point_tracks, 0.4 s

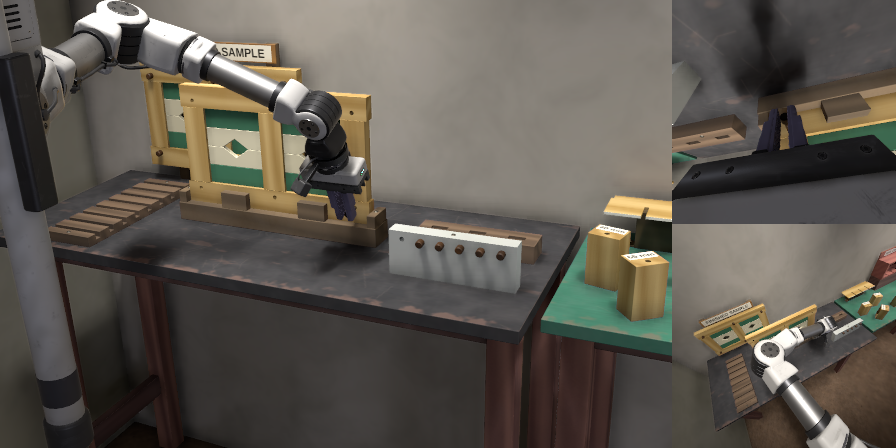R 18 -21 1556, 22 71 67, -90 -13 42, 11. Base. Camera 630, -4 -93 -37
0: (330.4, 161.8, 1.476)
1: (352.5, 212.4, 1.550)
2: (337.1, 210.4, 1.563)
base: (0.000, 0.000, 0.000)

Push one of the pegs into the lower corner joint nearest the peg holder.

0: (333.8, 159.6, 1.488)
1: (352.8, 209.2, 1.565)
2: (343.0, 208.0, 1.573)
